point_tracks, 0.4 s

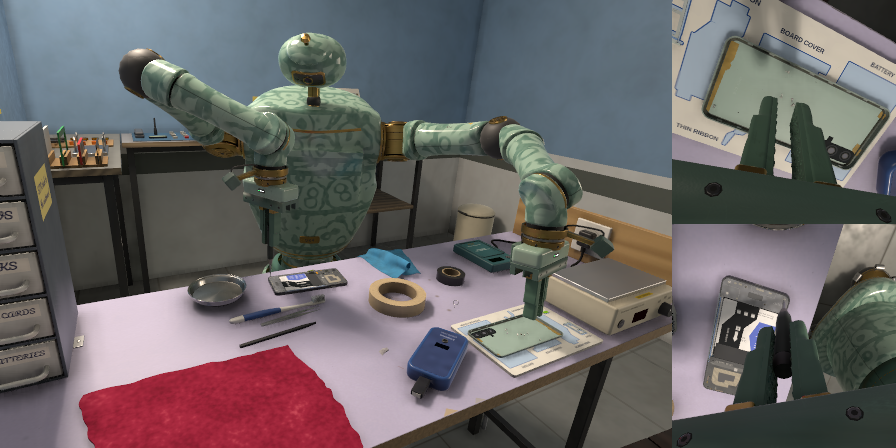R -136 30 842, -5 94 33, -80 -24 55, 11. L 344 150 708, -1 97 24, -77 14 -62, 12. Base. Camera 419, 5 -94 -34
0: (269.5, 181.2, 0.802)
1: (274.9, 239.6, 0.833)
2: (264.2, 235.8, 0.850)
10: (541.3, 243.0, 0.679)
11: (527.9, 311.6, 0.698)
12: (536.5, 306.5, 0.718)
base: (0.000, 0.000, 0.000)

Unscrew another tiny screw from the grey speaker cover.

0: (269.9, 182.1, 0.802)
1: (274.3, 238.3, 0.844)
2: (264.6, 238.7, 0.839)
10: (541.3, 243.2, 0.679)
11: (527.9, 311.8, 0.697)
12: (536.5, 306.7, 0.717)
